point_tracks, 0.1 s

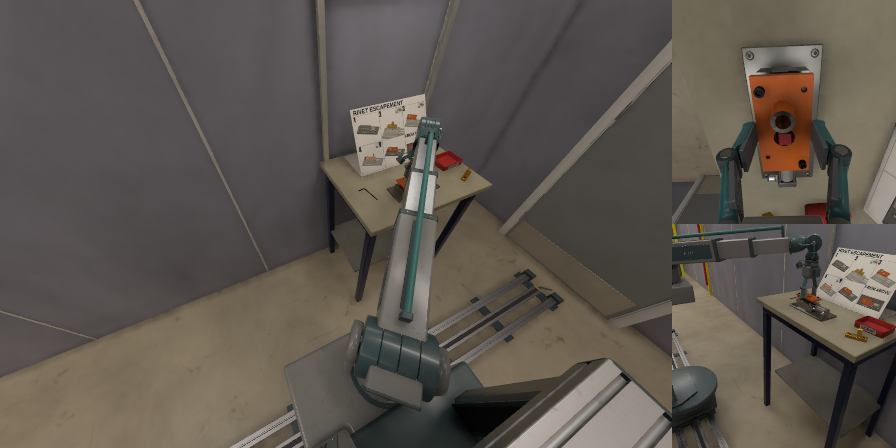R 334 -203 988, 0 63 77, -43 -70 57, 58. Base. Camera 1558, 0 -64 -77
0: (418.7, 153.2, 0.895)
1: (416.4, 182.3, 0.965)
2: (405.3, 172.1, 1.010)
base: (0.000, 0.000, 0.000)

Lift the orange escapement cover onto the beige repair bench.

0: (418.9, 151.9, 0.853)
1: (416.0, 182.0, 0.925)
2: (405.3, 172.1, 0.966)
